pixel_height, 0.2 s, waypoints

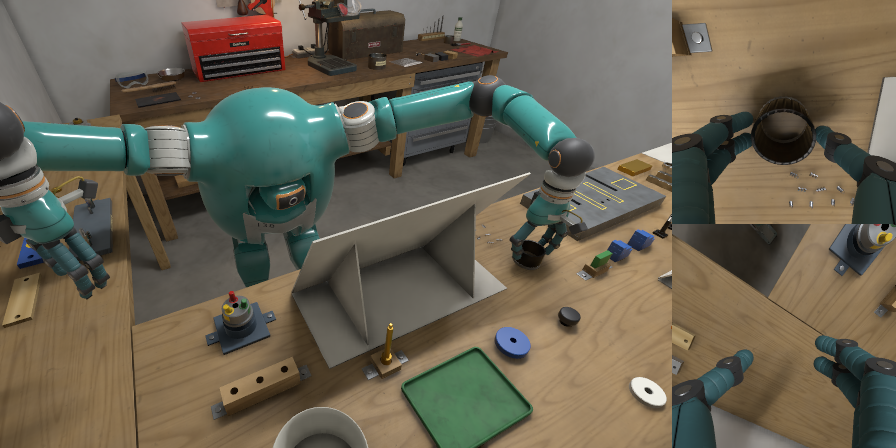R -397 401 387, 0 100 0, 88 0 -47, 59, tips 0 -39 146, 12 38 147, -12 37 147. L 437 568 619, 1 100 1, -94 1 -33, 59, tips 0 38 145, 12 -38 146, -12 -38 146. Base. Camera 603, -1 62 78, 100 1 0

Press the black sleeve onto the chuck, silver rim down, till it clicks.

R074275202500500500501t500500500i500500500m500500500 L530249036500500500491t500495500i500505500m500505500 B500500500
